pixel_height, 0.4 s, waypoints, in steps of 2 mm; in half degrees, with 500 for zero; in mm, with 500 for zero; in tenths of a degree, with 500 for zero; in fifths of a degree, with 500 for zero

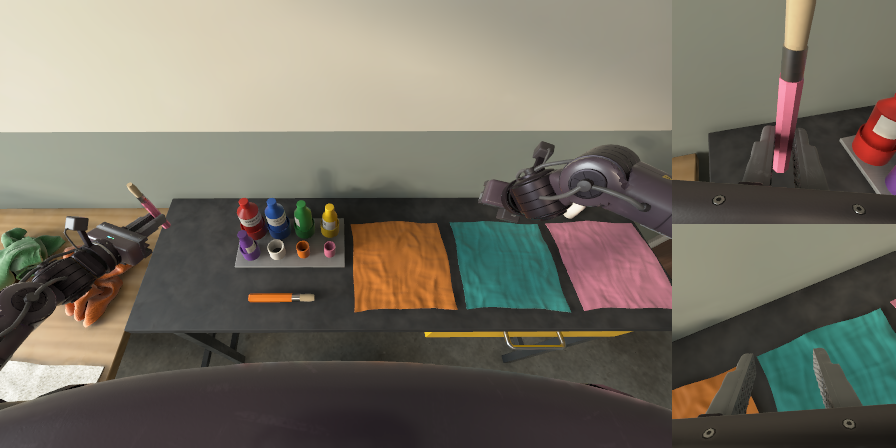R 366 536 404, 20 81 55, 95 -1 -32, 50. L -422 573 380, 32 34 88, 94 0 -34, 15. Base. Head 0 57. Camera 1568, 0 84 54, 100 0 0

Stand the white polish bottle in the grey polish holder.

R557194515503527499500 L155217497500500500494 B500500500 E500500
